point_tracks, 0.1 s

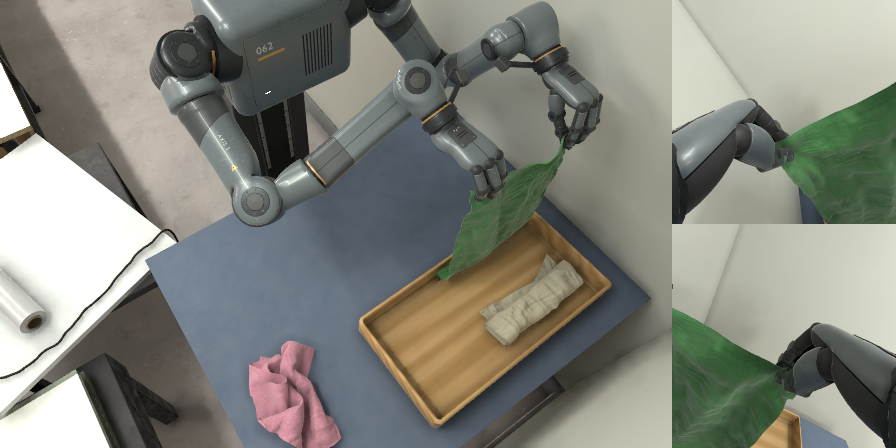R 270 -68 910, 38 68 63, 48 44 -76, 0, tips 17 44 122, 24 56 124, 6 55 124, -13 51 121. L 441 -160 975, 16 81 56, -58 -38 72, 0, tips 17 -40 124, 24 -52 125, 6 -49 125, -13 -48 121. Base. Camera 1938, -1 -50 -87
0: (473.6, 130.9, 0.834)
1: (483.7, 182.3, 0.918)
2: (491.7, 186.6, 0.903)
3: (0.017, 0.044, 0.122)
4: (0.024, 0.056, 0.124)
5: (0.006, 0.055, 0.124)
6: (-0.013, 0.051, 0.121)
10: (573.5, 77.0, 0.908)
11: (562.6, 137.1, 0.982)
12: (572.1, 139.9, 0.968)
13: (0.017, -0.040, 0.124)
14: (0.024, -0.052, 0.125)
15: (0.006, -0.049, 0.125)
16: (-0.013, -0.048, 0.121)
base: (0.000, 0.000, 0.000)

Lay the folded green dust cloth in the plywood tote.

0: (479.2, 141.1, 0.835)
1: (487.2, 190.3, 0.921)
2: (495.2, 195.0, 0.906)
3: (0.020, 0.062, 0.113)
4: (0.023, 0.042, 0.118)
5: (0.006, 0.050, 0.121)
10: (578.1, 86.2, 0.909)
11: (565.6, 144.8, 0.986)
12: (575.1, 148.0, 0.971)
13: (0.021, -0.067, 0.112)
14: (0.023, -0.035, 0.117)
15: (0.006, -0.040, 0.120)
